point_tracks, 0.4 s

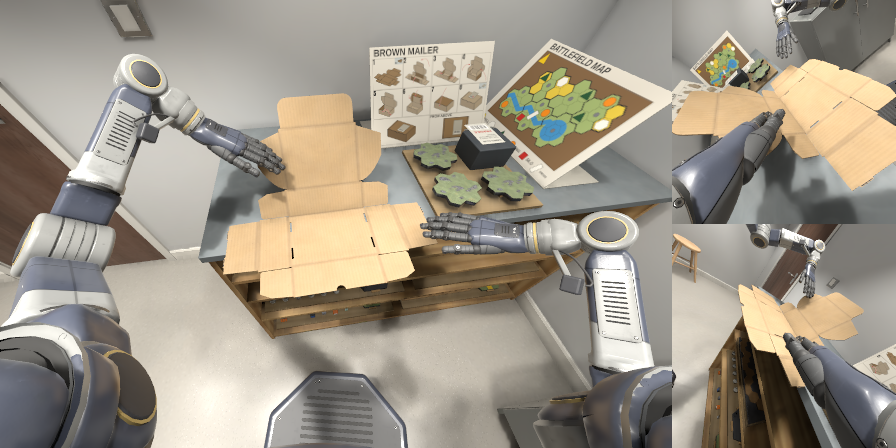R 284 74 566, -26 49 83, -87 -50 2, 29, tips 56 104 74, 27 144 97, 4 153 102, -18 145 97, -40 123 85. L -236 -114 589, -3 62 78, -100 4 -8, 30, tips 56 -104 75, 27 -144 96, 5 -153 102, -18 -145 97, -40 -123 85. Base. Head 3 51. Camera 1366, 0 -62 -78
0: (499.2, 230.9, 0.466)
1: (466.1, 260.3, 0.565)
2: (447.5, 249.6, 0.566)
3: (0.056, 0.104, 0.074)
4: (0.027, 0.144, 0.097)
5: (0.004, 0.153, 0.102)
6: (-0.018, 0.145, 0.097)
7: (-0.040, 0.123, 0.085)
10: (221.2, 130.5, 0.495)
11: (227.0, 176.2, 0.587)
12: (248.1, 175.7, 0.591)
13: (0.056, -0.104, 0.075)
14: (0.027, -0.144, 0.096)
15: (0.005, -0.153, 0.102)
16: (-0.018, -0.145, 0.097)
17: (-0.040, -0.123, 0.085)
base: (0.000, 0.000, 0.000)
head: (0.060, 0.898)

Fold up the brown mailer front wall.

0: (499.9, 231.8, 0.464)
1: (466.3, 261.0, 0.563)
2: (447.9, 250.4, 0.564)
3: (0.056, 0.104, 0.075)
4: (0.027, 0.143, 0.096)
7: (-0.040, 0.122, 0.085)
10: (220.3, 130.6, 0.492)
11: (226.3, 176.5, 0.584)
12: (247.6, 175.9, 0.588)
13: (0.055, -0.104, 0.075)
14: (0.027, -0.144, 0.097)
16: (-0.018, -0.145, 0.098)
base: (-0.054, -0.046, 0.143)
